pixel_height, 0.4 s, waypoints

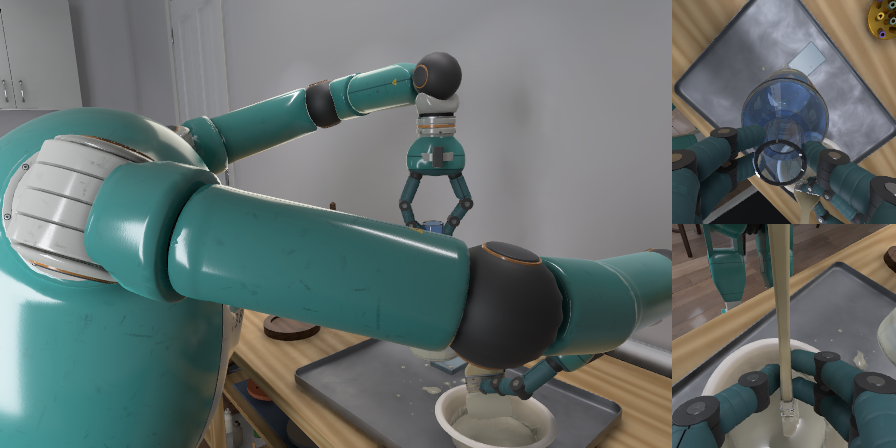R 194 334 563, -72 65 25, 15 -21 97, 1, tips 0 -8 145, 12 11 146, -12 10 146. L 154 167 741, 0 100 0, 99 0 -11, 26, tips 0 21 145, 12 -21 146, -12 -22 146. Base. Camera 447, -1 21 98, 100 3 0

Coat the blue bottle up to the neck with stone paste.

R489409069499500500499t500530481i500476487m500479489 L433226281500502500486t500470486i500524489m500525490 B500500500
